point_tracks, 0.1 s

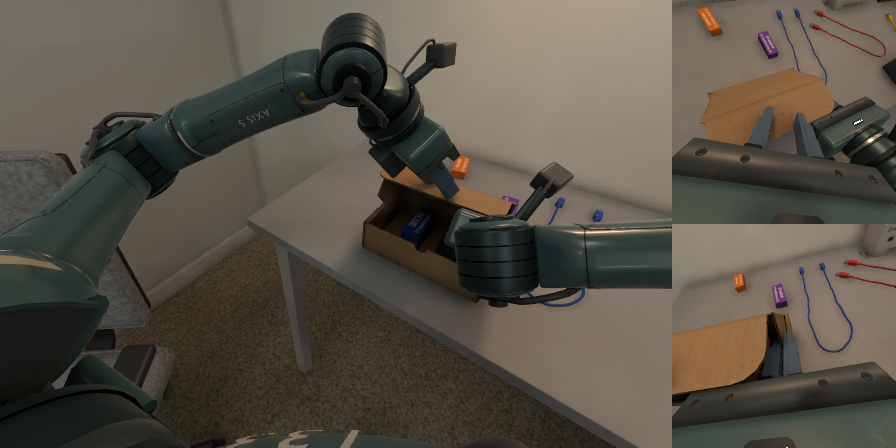R 243 16 442, 50 -6 86, 81 37 -45, 2. L 144 -59 415, 62 44 65, 34 60 -72, 30. Base. Camera 414, 0 -76 -65
0: (496.9, 243.6, 0.339)
1: (492.2, 231.2, 0.447)
2: (508.1, 237.0, 0.437)
10: (397.4, 123.3, 0.336)
11: (450.3, 189.7, 0.396)
12: (428.8, 171.7, 0.433)
base: (0.000, 0.000, 0.000)

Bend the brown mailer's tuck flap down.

0: (498.7, 240.1, 0.337)
1: (494.0, 229.8, 0.445)
2: (508.5, 235.2, 0.436)
10: (393.6, 115.5, 0.344)
11: (444.6, 182.6, 0.406)
12: (424.0, 165.3, 0.442)
